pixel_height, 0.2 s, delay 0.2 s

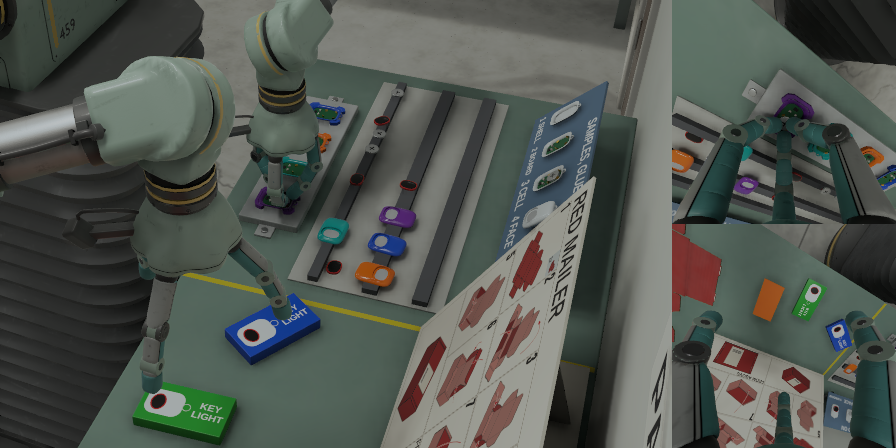R -119 726 687, 0 100 0, 36 0 93, 142, tips 0 -82 147, 71 41 147, -71 41 147. L -53 925 1107, 0 100 0, -74 0 67, 6, tips 0 12 146, 10 -5 146, -10 -5 146. Camera 946, 1 66 75, 100 -2 0

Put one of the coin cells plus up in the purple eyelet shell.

R194315220500500500500 L283190023500500500508t500504501i503498501m497498501
